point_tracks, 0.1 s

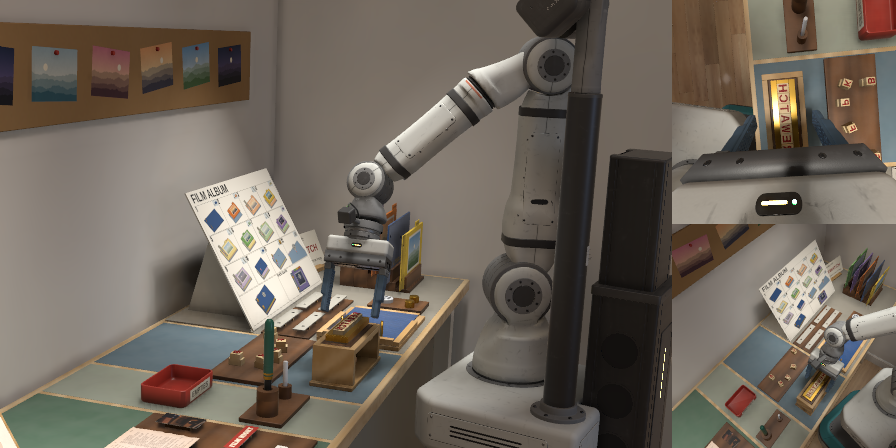R 25 145 1681, -16 97 -20, -95 -10 30, 80. Camera 581, 4 -98 -19
0: (360.2, 239.5, 1.704)
1: (377.0, 310.4, 1.666)
2: (322.1, 303.2, 1.696)

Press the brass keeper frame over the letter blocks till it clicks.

0: (365.6, 213.1, 1.704)
1: (382.5, 283.4, 1.666)
2: (327.4, 276.7, 1.696)
